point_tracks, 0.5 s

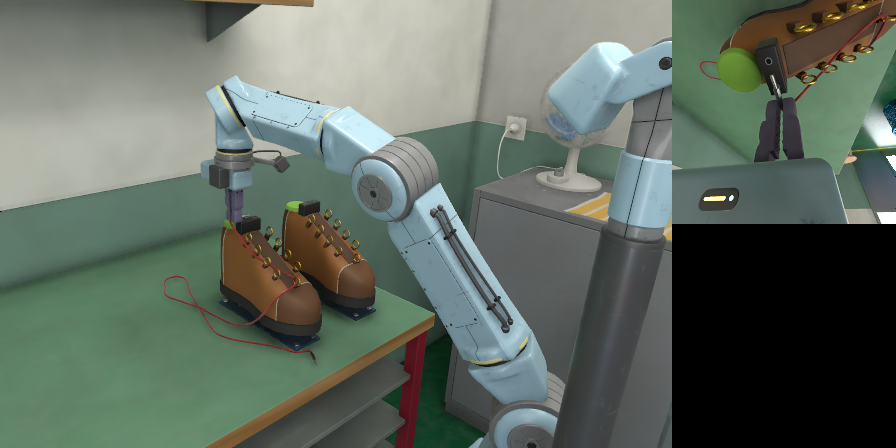R -181 -17 1021, -5 94 35, 72 28 -64, 5. Base. Camera 563, 5 -93 -36
0: (233.3, 148.0, 0.979)
1: (230.0, 211.8, 1.029)
2: (238.2, 215.4, 1.013)
base: (0.000, 0.000, 0.000)

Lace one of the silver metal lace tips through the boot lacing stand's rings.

0: (259.5, 129.5, 0.961)
1: (247.2, 193.0, 1.013)
2: (247.8, 197.0, 0.995)
